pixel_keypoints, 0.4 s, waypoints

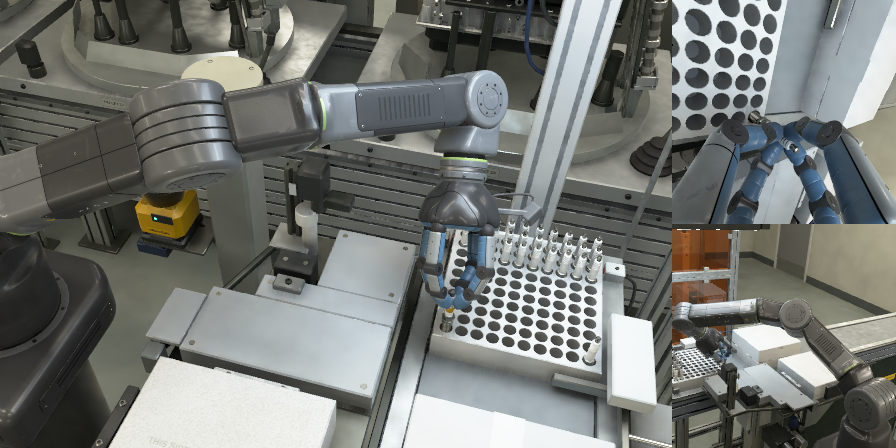R 148 95 861, -8 100 5, -69 -2 -73, 8, tips 0 -12 145, 11 -1 145, -1 12 145, -12 0 145. Camera 1568, 1 -72 -69

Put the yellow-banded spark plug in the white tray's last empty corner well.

R621480510617617506608618513t499513492i485504491m505481489r520493486
